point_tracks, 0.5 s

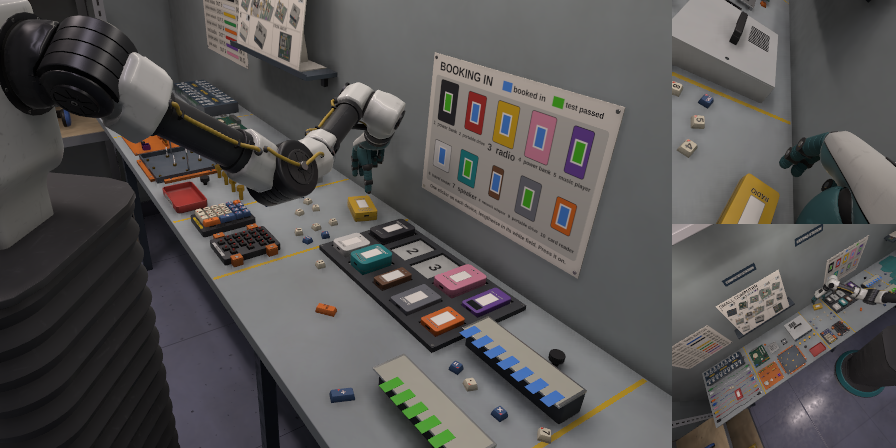R 64 -107 1297, -1 87 49, -19 -48 86, 82, tips 15 -2 124, 23 95 126, 6 95 125, -10 40 66, -22 39 59. Base. Camera 634, 1 -87 -49
0: (363.7, 130.0, 1.239)
1: (367.2, 187.3, 1.254)
2: (357.2, 169.6, 1.341)
3: (0.015, -0.002, 0.124)
4: (0.023, 0.095, 0.126)
5: (0.006, 0.095, 0.125)
6: (-0.010, 0.040, 0.066)
7: (-0.022, 0.039, 0.059)
base: (0.000, 0.000, 0.000)

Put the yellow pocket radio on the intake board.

0: (363.3, 140.5, 1.253)
1: (367.7, 198.3, 1.262)
2: (356.0, 177.8, 1.361)
3: (0.015, -0.010, 0.124)
4: (0.023, 0.103, 0.125)
5: (0.006, 0.104, 0.125)
7: (-0.021, 0.039, 0.059)
